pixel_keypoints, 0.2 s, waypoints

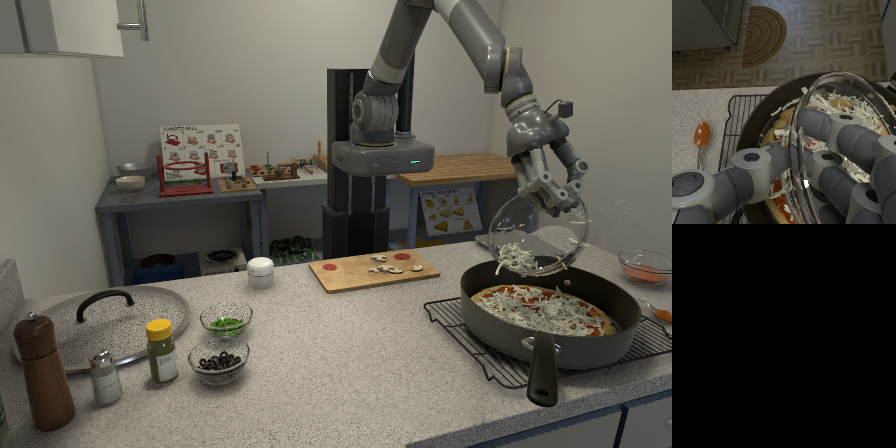R 427 -48 859, 36 91 -19, -92 32 -23, 0, tips 0 -8 173, 30 18 177, 0 11 180, -30 14 179. Base. Camera 1415, 0 -94 -33

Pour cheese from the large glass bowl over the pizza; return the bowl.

R705381504728469498719470497t500524486i500485494m500480491r500481492 B500500500
